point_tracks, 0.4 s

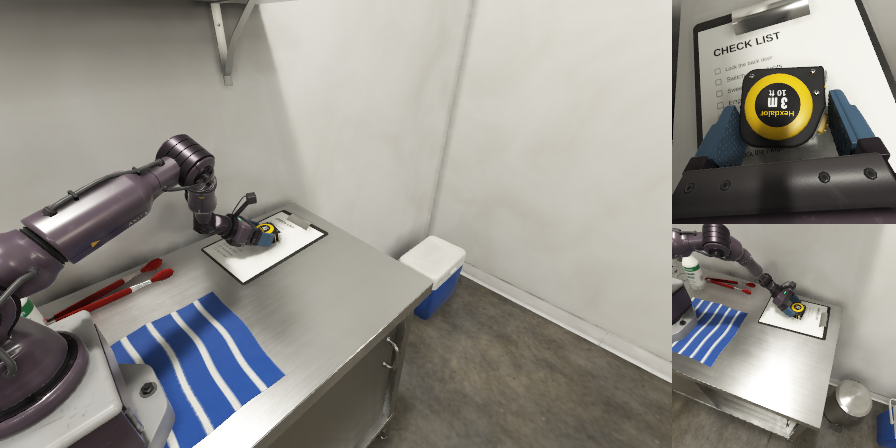R -226 29 907, 59 19 78, 68 39 -61, 79. Camera 1448, 0 -84 -54
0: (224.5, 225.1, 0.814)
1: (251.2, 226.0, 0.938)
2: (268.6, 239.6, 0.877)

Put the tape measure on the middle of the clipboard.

0: (224.5, 225.6, 0.815)
1: (250.0, 225.4, 0.943)
2: (270.1, 241.1, 0.874)
